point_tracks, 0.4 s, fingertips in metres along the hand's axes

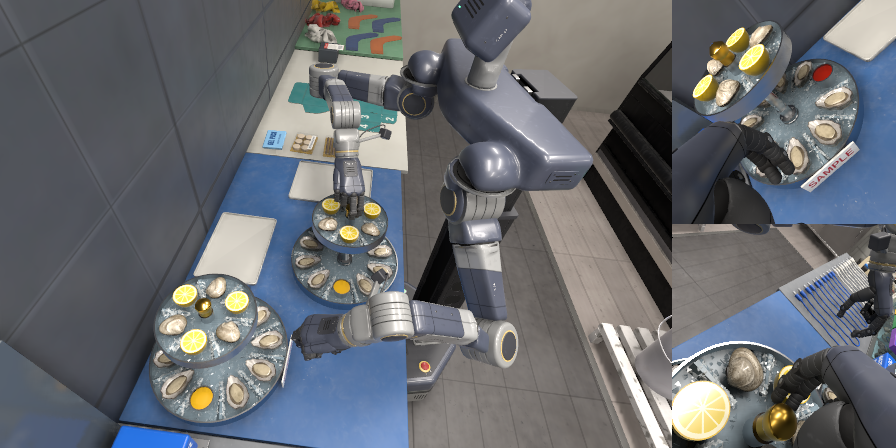R 42 -44 956, -7 68 73, 16 73 -67, 36, tips 14 20 125, 24 71 125, 6 72 126, -10 42 57, -22 41 52. L -31 255 751, -6 68 73, 97 22 -12, 43, tips 15 -18 124, 24 -76 125, 6 -76 126, -10 -40 66, -21 -39 59. Base. Camera 910, 6 -68 -73
0: (355.7, 171.1, 0.869)
1: (348.9, 199.2, 0.975)
2: (352.9, 214.0, 0.937)
3 thumb: (0.014, 0.020, 0.125)
4 index: (0.024, 0.071, 0.125)
5 middle: (0.006, 0.072, 0.126)
6 ring: (-0.010, 0.042, 0.057)
7 little: (-0.022, 0.041, 0.052)
10: (322.2, 316.4, 0.664)
11: (334.7, 348.5, 0.747)
12: (305.6, 340.7, 0.755)
13 thumb: (0.015, -0.018, 0.124)
14 index: (0.024, -0.076, 0.125)
15 middle: (0.006, -0.076, 0.126)
16 ring: (-0.010, -0.040, 0.066)
17 little: (-0.021, -0.039, 0.059)
base: (0.000, 0.000, 0.000)

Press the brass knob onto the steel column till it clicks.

0: (356.5, 163.8, 0.853)
1: (350.5, 196.4, 0.951)
2: (352.7, 204.6, 0.930)
3 thumb: (0.015, 0.033, 0.124)
4 index: (0.024, 0.062, 0.125)
5 middle: (0.006, 0.062, 0.125)
6 ring: (-0.010, 0.040, 0.066)
7 little: (-0.021, 0.039, 0.059)
10: (322.2, 316.4, 0.664)
11: (334.7, 348.6, 0.747)
12: (305.5, 340.7, 0.755)
13 thumb: (0.015, -0.019, 0.124)
14 index: (0.023, -0.076, 0.125)
